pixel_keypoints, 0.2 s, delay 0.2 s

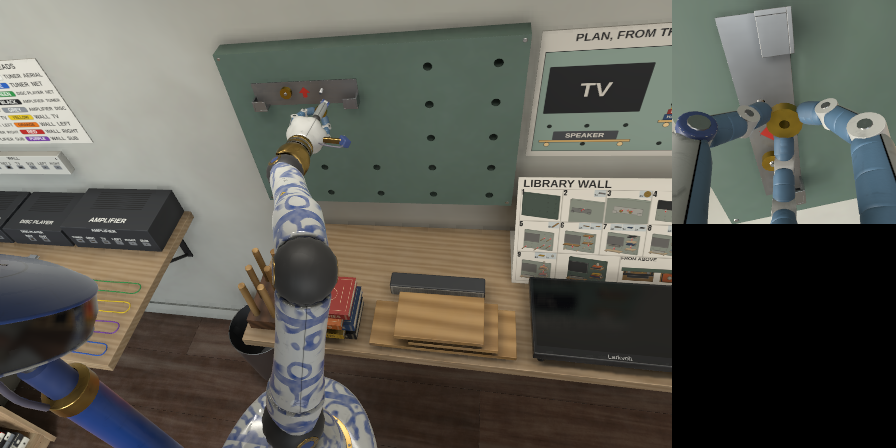R -39 -263 1144, 25 -65 72, -45 58 68, 23, tips 0 -20 146, 18 10 146, -16 9 146. Base. Camera 1186, -18 -66 -73

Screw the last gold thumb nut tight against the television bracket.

R466372502480317496477330489t500510495i486492492m514493493 B500500500
